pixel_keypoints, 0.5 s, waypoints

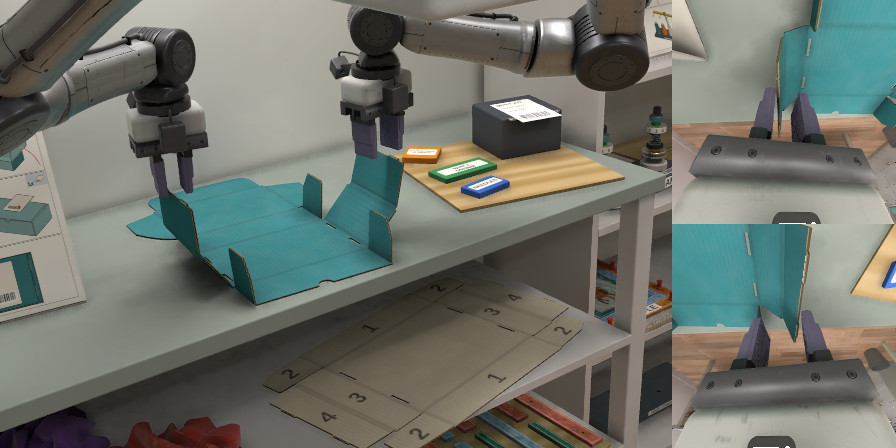R 62 -116 1471, 5 92 39, 74 -30 60, 40. L -218 -55 1366, 5 92 39, 94 -18 30, 23. Base. Camera 603, -5 -92 -39

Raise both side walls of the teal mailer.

R539285466533419463551397473 L352304540399427532324431545 B500500500
